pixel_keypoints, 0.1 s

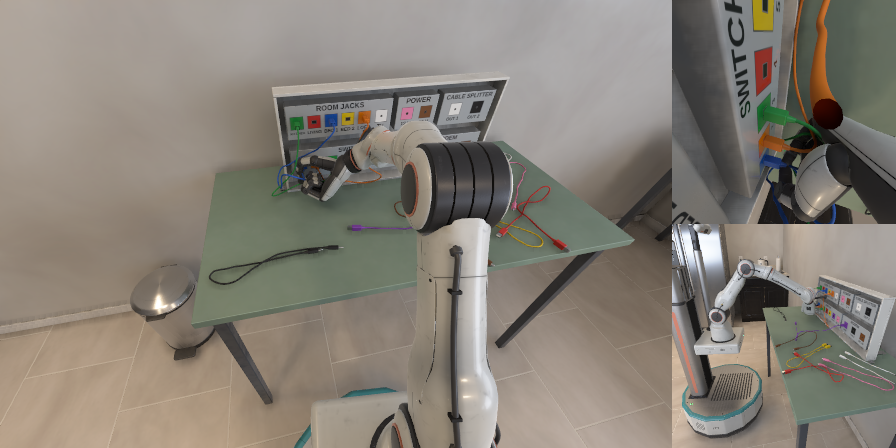R -128 -162 862, -96 -19 20, 0 72 69, 0, tips 23 60 152, 27 72 154, 10 64 89, -15 61 79, -31 59 72. Base. Camera 583, 0 -72 -70

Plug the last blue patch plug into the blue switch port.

R498426505461413504461421504t507528482i506474481m500500500r500500499l501500500
